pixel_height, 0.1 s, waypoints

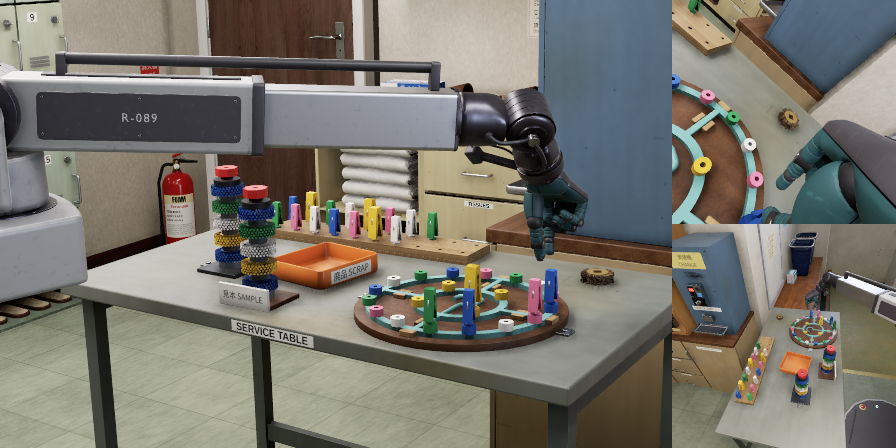R 296 429 1545, -2 100 -5, 55 5 83, 4, tips 15 29 122, 16 64 122, 7 33 72, -8 29 66, -17 31 58. Base. Camera 542, -1 24 97, 100 3 0

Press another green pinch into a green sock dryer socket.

R514231123500500500503t500499500i500502500m499501512r499501505l500501511 B500500500
